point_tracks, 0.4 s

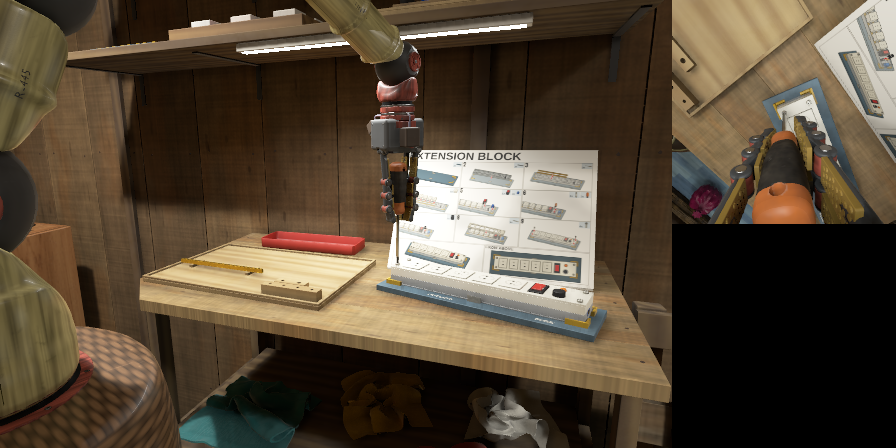R 122 -23 894, 3 98 21, 86 -13 49, 27. Base. Camera 1130, -2 -98 -21
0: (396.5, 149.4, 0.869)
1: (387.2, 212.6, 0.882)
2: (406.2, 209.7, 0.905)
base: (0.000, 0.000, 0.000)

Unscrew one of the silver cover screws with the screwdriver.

0: (397.0, 151.4, 0.869)
1: (396.4, 213.9, 0.886)
2: (398.1, 211.9, 0.904)
